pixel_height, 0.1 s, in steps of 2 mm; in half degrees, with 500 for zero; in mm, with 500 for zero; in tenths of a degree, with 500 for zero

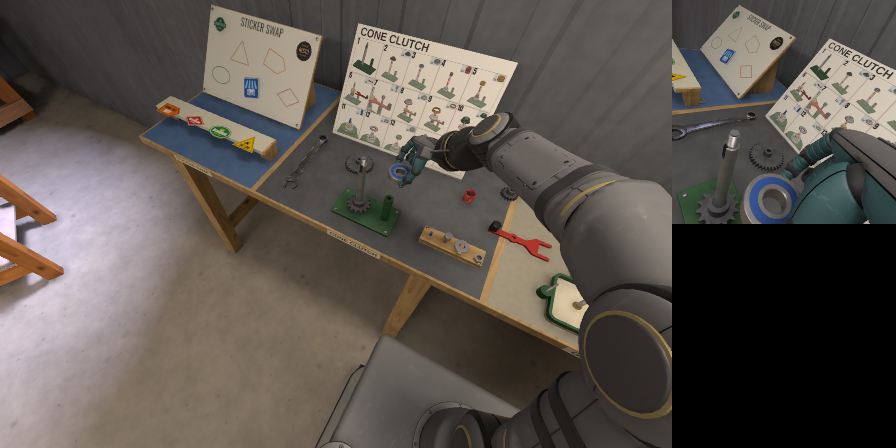R 133 447 425, -42 91 -1, -3 0 100, 28, tips 13 10 105, 13 65 105, 5 38 53. Base. Camera 1458, 0 83 55, 100 0 0

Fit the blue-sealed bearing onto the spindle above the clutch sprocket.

R385158514501504500484t501515498i501486497m500500500 B500500500
